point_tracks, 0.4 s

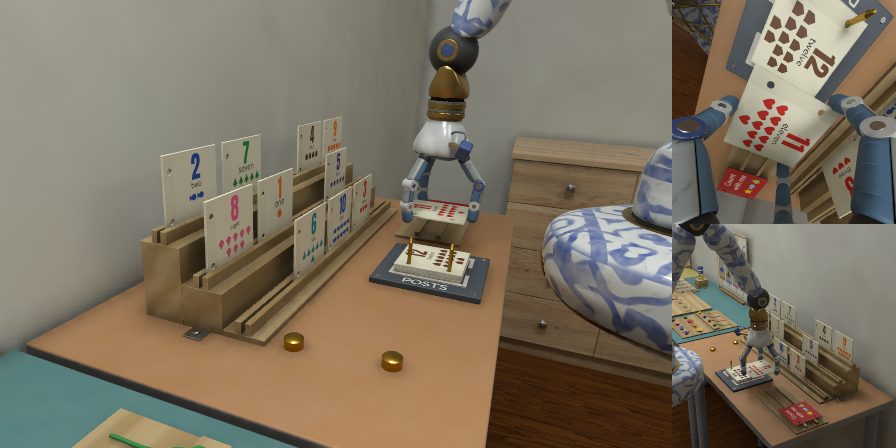R 167 -27 812, -5 94 32, -93 -17 33, 111, tips 0 -64 148, 56 30 147, -56 30 147. Base. Camera 301, 5 -95 -31
0: (441.8, 136.2, 0.773)
1: (472.5, 213.2, 0.790)
2: (395.4, 201.2, 0.834)
3: (0.000, -0.064, 0.148)
4: (0.056, 0.030, 0.147)
5: (-0.056, 0.030, 0.147)
base: (0.000, 0.000, 0.000)

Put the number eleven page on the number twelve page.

0: (442.6, 138.5, 0.704)
1: (472.5, 221.7, 0.722)
2: (397.4, 210.6, 0.762)
3: (0.000, -0.062, 0.148)
4: (0.048, 0.028, 0.148)
5: (-0.048, 0.028, 0.148)
